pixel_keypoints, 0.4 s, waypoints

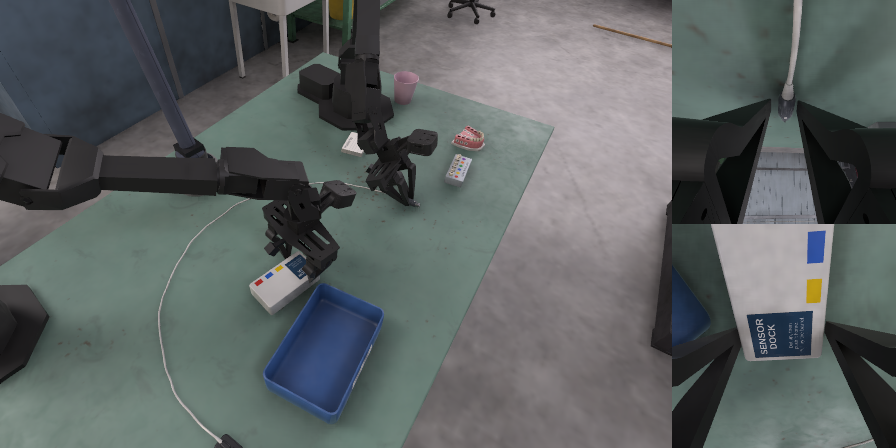R -63 74 708, -2 67 75, -68 -55 47, 66. L 156 -56 843, 49 75 44, 50 -65 57, 21. Camera 608, 2 -66 -75

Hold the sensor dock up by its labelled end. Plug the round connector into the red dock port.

R462494502480583502449540502 L547391503
